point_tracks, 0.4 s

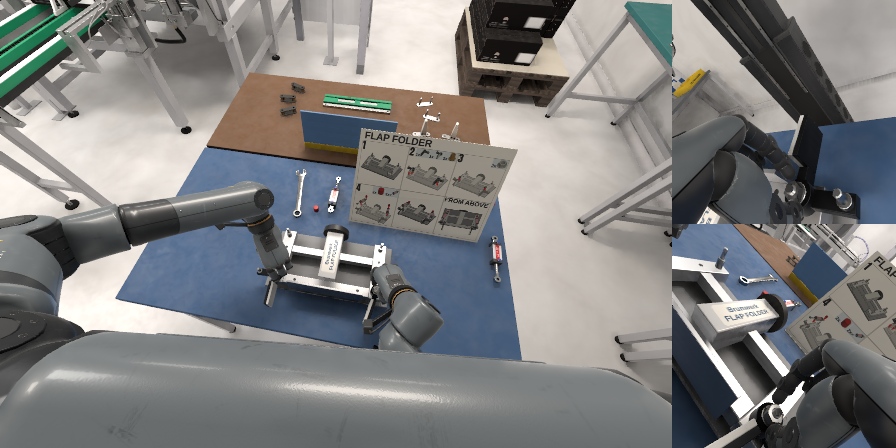R 114 170 702, 0 45 89, -17 -88 45, 9, tips 16 29 123, 25 65 125, 6 44 68, -13 41 61. L -162 125 727, 3 54 84, -49 -73 48, 10, tips 16 -28 123, 25 -66 125, 6 -43 73, -13 -40 64. Base. Head 4 60. Camera 778, 0 -50 -87
0: (386.2, 274.6, 0.595)
1: (379.8, 293.0, 0.695)
2: (377.1, 282.0, 0.708)
3: (0.016, 0.029, 0.123)
4: (0.025, 0.065, 0.125)
5: (0.006, 0.044, 0.068)
6: (-0.013, 0.041, 0.061)
10: (264.5, 248.5, 0.626)
11: (273.5, 264.2, 0.734)
12: (277.7, 273.2, 0.720)
13: (0.016, -0.028, 0.123)
14: (0.025, -0.066, 0.125)
15: (0.006, -0.043, 0.073)
16: (-0.013, -0.040, 0.064)
base: (0.000, 0.000, 0.000)
head: (0.069, 1.048)

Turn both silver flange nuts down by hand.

0: (386.5, 272.7, 0.596)
1: (381.6, 289.8, 0.699)
2: (372.3, 282.5, 0.707)
3: (0.016, 0.028, 0.124)
4: (0.025, 0.065, 0.124)
5: (0.006, 0.044, 0.075)
6: (-0.013, 0.040, 0.066)
10: (262.8, 249.0, 0.626)
11: (270.1, 266.2, 0.732)
12: (280.0, 269.8, 0.725)
13: (0.017, -0.028, 0.123)
14: (0.025, -0.065, 0.125)
15: (0.006, -0.044, 0.075)
16: (-0.013, -0.040, 0.066)
